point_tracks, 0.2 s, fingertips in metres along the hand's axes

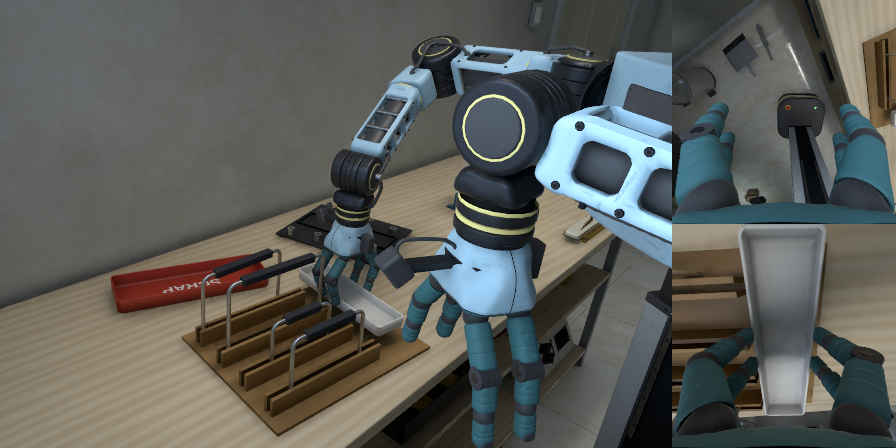R 17 115 1009, -8 90 42, 77 -22 60, 56, tips 19 -36 131, 19 36 131, -19 36 131, -19 -36 131. L 109 127 484, -7 90 42, -30 -42 85, 112, tips 19 66 131, 19 -66 131, -19 -66 131, -19 66 131. Base. Camera 585, 8 -90 -42
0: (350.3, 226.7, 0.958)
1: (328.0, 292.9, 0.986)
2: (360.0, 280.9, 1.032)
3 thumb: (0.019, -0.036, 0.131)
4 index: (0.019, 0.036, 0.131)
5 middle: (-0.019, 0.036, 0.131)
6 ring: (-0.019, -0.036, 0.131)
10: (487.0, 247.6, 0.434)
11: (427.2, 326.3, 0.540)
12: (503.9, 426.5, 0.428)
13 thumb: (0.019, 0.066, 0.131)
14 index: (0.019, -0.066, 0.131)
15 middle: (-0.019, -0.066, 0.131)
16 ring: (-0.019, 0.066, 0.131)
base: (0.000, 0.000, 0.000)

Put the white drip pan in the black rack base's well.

0: (356.5, 201.9, 0.989)
1: (338.3, 266.1, 1.020)
2: (362.3, 257.0, 1.058)
3 thumb: (0.019, -0.024, 0.128)
4 index: (0.019, 0.015, 0.126)
5 middle: (-0.019, 0.015, 0.127)
6 ring: (-0.019, -0.016, 0.127)
10: (488.2, 247.1, 0.434)
11: (428.0, 325.9, 0.540)
12: (504.8, 426.0, 0.428)
